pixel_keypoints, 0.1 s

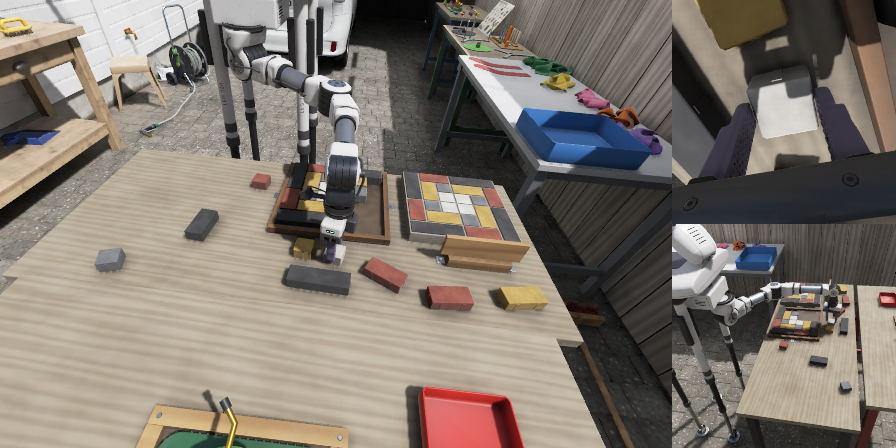R -4 60 777, -7 74 67, 29 -63 72, 49. Base. Camera 1405, 6 -73 -68

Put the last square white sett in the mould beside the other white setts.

R501475491494543496502519487 B500500500
